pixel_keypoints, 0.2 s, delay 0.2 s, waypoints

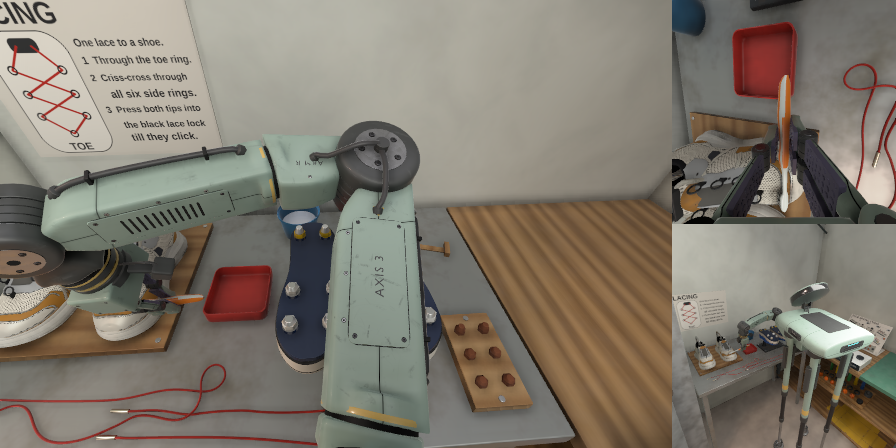R -287 128 498, 6 49 87, 10 86 -50, 12. Base. Head 6 40. Camera 519, 0 -77 -64

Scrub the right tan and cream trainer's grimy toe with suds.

R277576499330604493326621505 B500500500 E500499
